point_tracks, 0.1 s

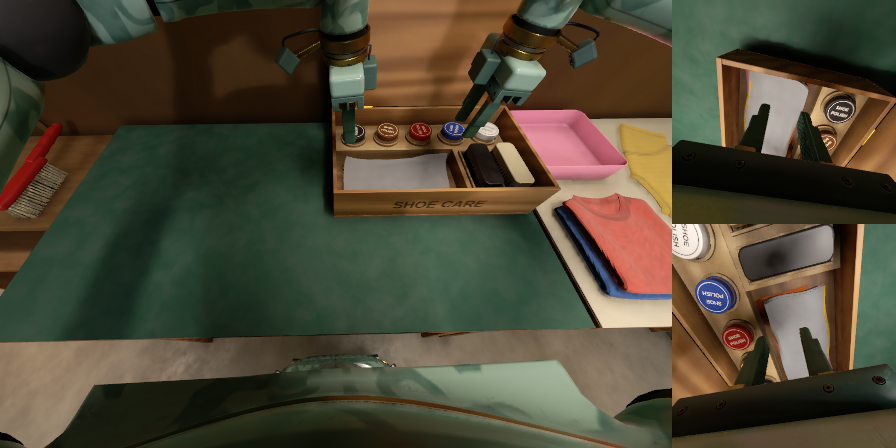R 251 -194 431, -10 48 87, 1 88 -48, 38. L 25 -181 426, 10 50 86, -1 -86 50, 34. Base. Head -3 60. Camera 1197, 0 -50 -87
0: (515.8, 49.8, 0.326)
1: (461.5, 112.2, 0.445)
2: (470.4, 132.2, 0.417)
10: (344.4, 55.9, 0.323)
11: (347.6, 118.9, 0.440)
12: (348.7, 137.5, 0.412)
base: (0.000, 0.000, 0.000)
head: (-0.046, 1.049)

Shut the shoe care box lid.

0: (522.5, 37.0, 0.309)
1: (464.0, 100.3, 0.431)
2: (473.1, 124.5, 0.405)
10: (326.1, 49.9, 0.302)
11: (334.1, 117.9, 0.419)
12: (333.5, 137.4, 0.392)
head: (-0.046, 1.047)
